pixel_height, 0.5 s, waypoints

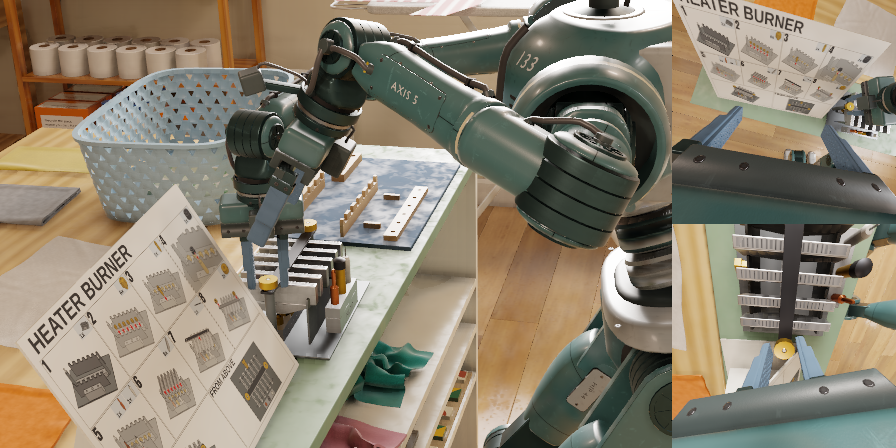R -131 680 1385, 0 100 -1, 100 0 4, 33. L -92 479 1141, -46 88 11, 25 1 97, 110. Base. Camera 792, -2 40 92, 100 5 0

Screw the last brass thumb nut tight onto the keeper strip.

R267277112499373501498 L276211313 B500500500
